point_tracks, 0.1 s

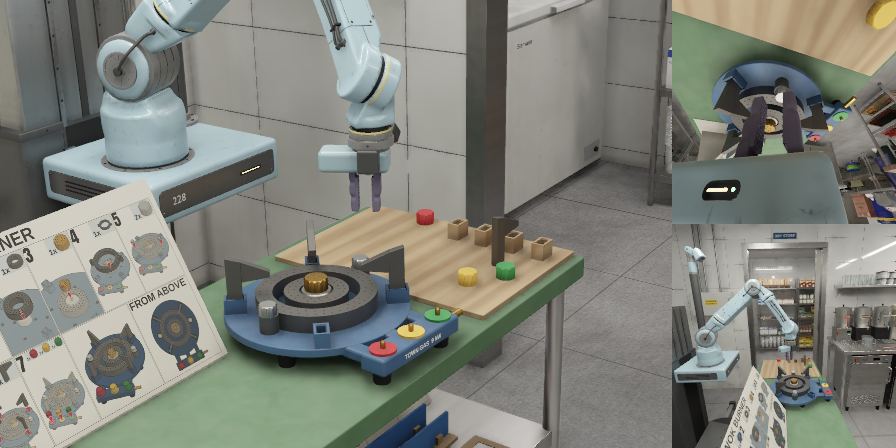R 55 -32 1704, 4 93 35, 99 2 -15, 20. Base. Camera 746, -4 -93 -37
0: (369.2, 125.5, 1.661)
1: (358.5, 201.5, 1.707)
2: (384.3, 201.9, 1.701)
base: (0.000, 0.000, 0.000)

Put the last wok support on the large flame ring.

0: (402.3, 122.3, 1.673)
1: (391.3, 197.0, 1.722)
2: (416.6, 198.5, 1.711)
